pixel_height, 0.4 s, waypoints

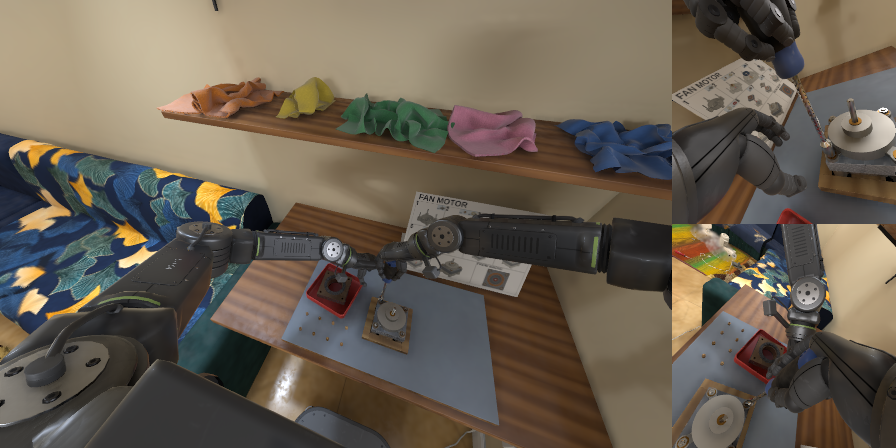R 136 510 315, -1 99 -14, -85 6 52, 16, tips 13 24 104, 21 48 105, 4 56 105, -9 36 47, -18 35 43. L 118 626 367, 28 94 -18, -93 22 -29, 49, tips 13 -8 104, 20 -70 106, 5 -70 105, -8 -34 55, -18 -33 50. Base. Camera 753, 0 71 70, 100 0 0

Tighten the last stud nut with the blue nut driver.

R386273241500545499486t500521493i498497499m500484492r500500500l500500500 L373279127500500500501t500500500i500500500m500500500r500500500l500500500 B500500500
